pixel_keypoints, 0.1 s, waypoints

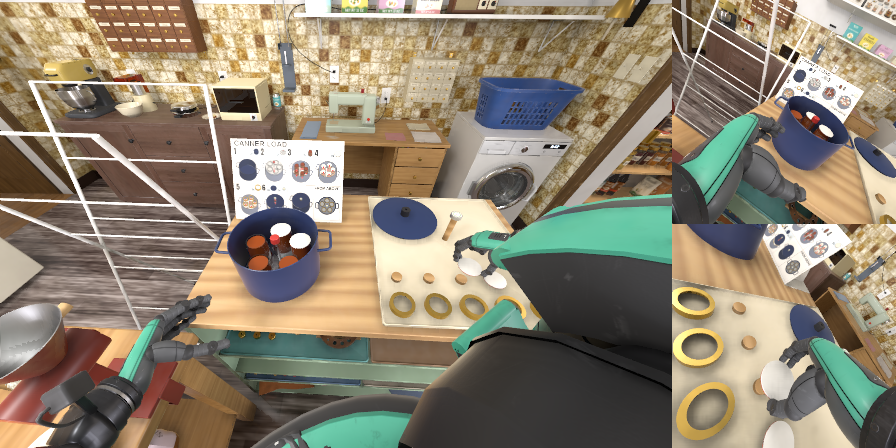R 384 115 637, 0 72 69, -67 -52 54, 58, tips 15 10 124, 24 84 125, 6 83 125, -10 41 62, -22 39 56. L -235 184 424, 68 -4 74, 63 54 -56, 90, tips 15 6 124, 21 -99 126, 4 -100 125, -12 -100 122, -28 -100 105. Base. Head -32 42. Camera 599, 1 -73 -68

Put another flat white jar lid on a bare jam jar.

R660484430650545444627524435t500502500i500498500m500499500r500500500l500500500 L290685498386680500367612499t500500500i500500500m500500500r500500500l500500500 B500500500 E502497
